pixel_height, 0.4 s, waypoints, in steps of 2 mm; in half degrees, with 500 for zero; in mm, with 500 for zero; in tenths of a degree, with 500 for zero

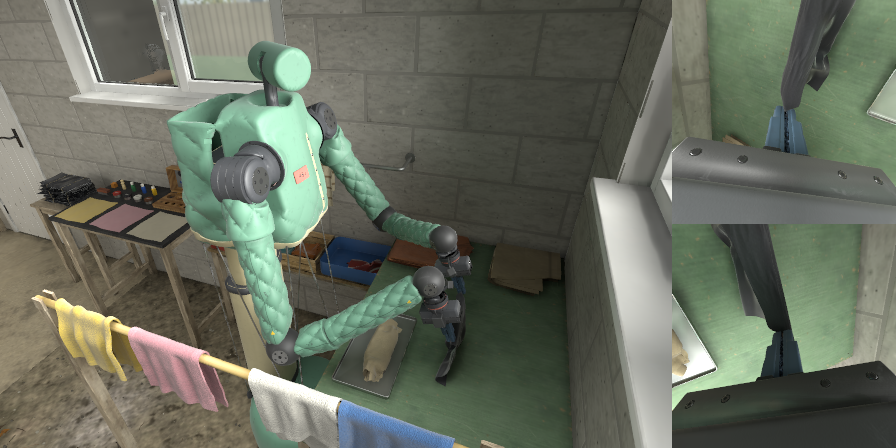R 288 956 863, 34 93 -14, 86 -37 -35, 2. L 373 956 1067, 34 93 -14, -86 37 35, 2. Base. Camera 1974, -3 53 85, 100 6 0

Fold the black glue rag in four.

R456342499501501504501 L466294500502500503502 B500500500
